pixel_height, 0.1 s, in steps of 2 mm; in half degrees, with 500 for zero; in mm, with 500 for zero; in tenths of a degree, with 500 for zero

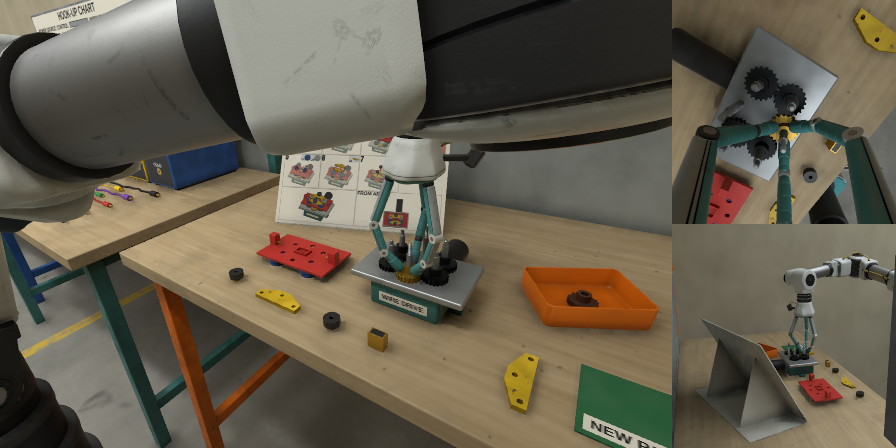R 101 301 479, 0 100 0, -57 0 -82, 15, tips 0 -14 199, 12 7 199, -12 7 199. Base. Camera 1205, -2 42 90, 100 5 0

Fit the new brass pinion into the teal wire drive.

R408263452500500500486t500509497i487492494m514493494 B500500500
